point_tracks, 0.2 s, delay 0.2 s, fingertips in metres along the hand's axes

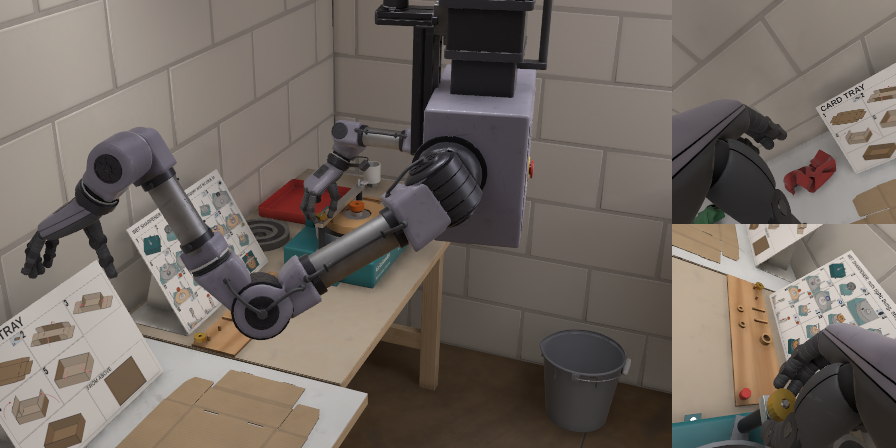R -37 -22 2419, 1 90 44, -87 23 -44, 33, tips 15 23 124, 23 70 125, 5 71 125, -11 40 66, -27 38 59. L -412 69 1439, 1 90 43, 97 9 -22, 96, tips 15 12 123, 26 -105 124, 5 -106 125, -16 -106 122, -40 -102 103. Base. Camera 1202, -1 -90 -43
0: (320.0, 173.4, 2.366)
1: (329.6, 212.6, 2.431)
2: (312.4, 217.0, 2.408)
3 thumb: (0.015, 0.023, 0.124)
4 index: (0.023, 0.070, 0.125)
5 middle: (0.005, 0.071, 0.125)
6 ring: (-0.011, 0.040, 0.066)
7 little: (-0.027, 0.038, 0.059)
10: (65.4, 197.4, 1.388)
11: (109.4, 270.2, 1.427)
12: (43.0, 262.9, 1.452)
13 thumb: (0.015, 0.012, 0.123)
14 index: (0.026, -0.105, 0.124)
15 middle: (0.005, -0.106, 0.125)
16 ring: (-0.016, -0.106, 0.122)
17 little: (-0.040, -0.102, 0.103)
base: (0.000, 0.000, 0.000)

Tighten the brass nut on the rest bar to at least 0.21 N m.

0: (320.1, 172.9, 2.367)
1: (324.1, 210.5, 2.441)
2: (317.7, 218.5, 2.397)
3 thumb: (0.016, 0.024, 0.124)
4 index: (0.022, 0.070, 0.125)
10: (65.3, 197.4, 1.388)
11: (109.3, 270.2, 1.427)
12: (42.9, 262.9, 1.452)
